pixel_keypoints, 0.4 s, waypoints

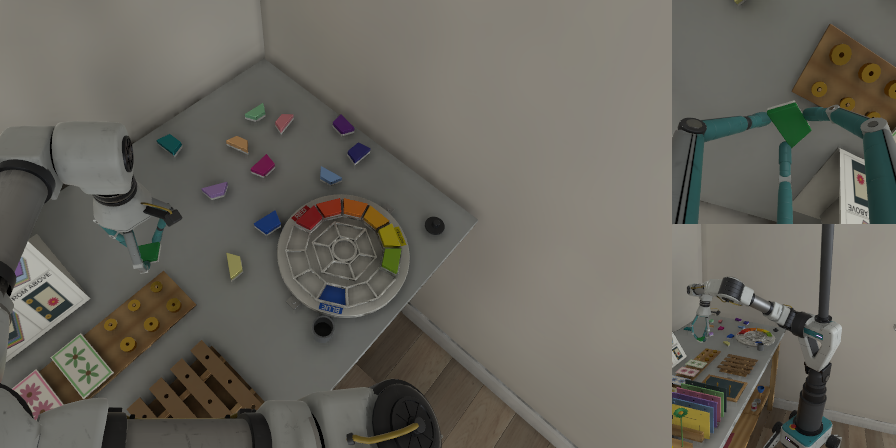R -357 44 790, -19 46 87, -69 57 -45, 40, tips 0 -23 199, 28 16 201, -20 13 199. Base. Camera 818, 7 -46 -88

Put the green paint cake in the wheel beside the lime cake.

R369507498389544492364544516t500501500i493496499m504501499 B500500500
